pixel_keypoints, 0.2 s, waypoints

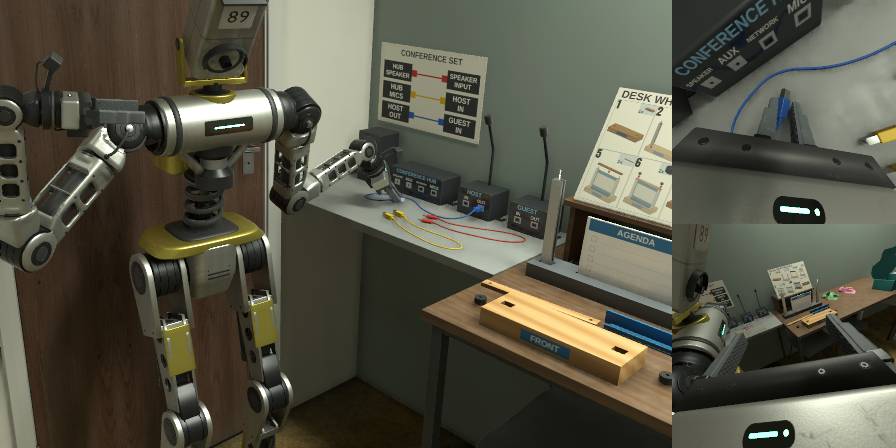R -355 -198 1296, 94 -2 35, 34 30 -89, 110. L 184 -87 2273, 52 61 60, 5 68 -73, 18. Base. Camera 737, 3 -94 -35

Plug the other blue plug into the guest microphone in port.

R227328500 L538419504559462503557453500
